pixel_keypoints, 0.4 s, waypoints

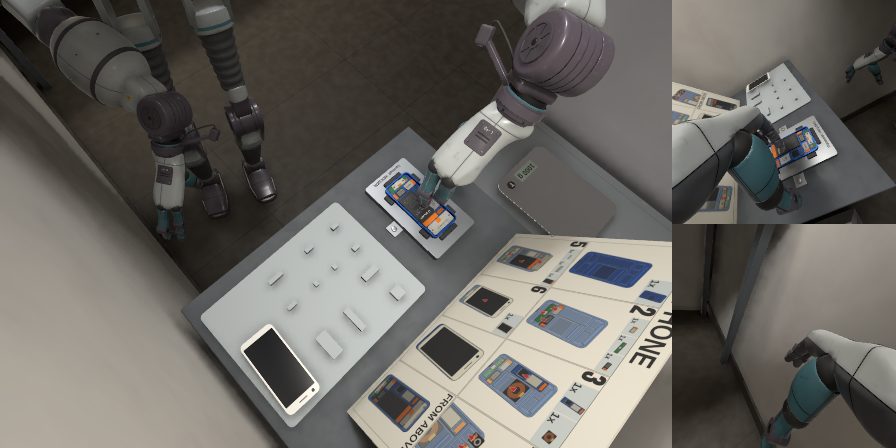R -370 -38 976, -4 38 92, -21 90 -38, 119, tips 21 -14 152, 30 130 154, 6 130 154. L 185 -74 670, 3 28 96, 68 -71 19, 54, tips 21 -7 153, 22 -108 155, 9 -55 92. Base. Camera 1482, 5 -38 -93

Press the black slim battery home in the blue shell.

R336443500362440500342514500t500500500i500500500m500500500 L624392521t500500500i500501500m500500500 B500500500
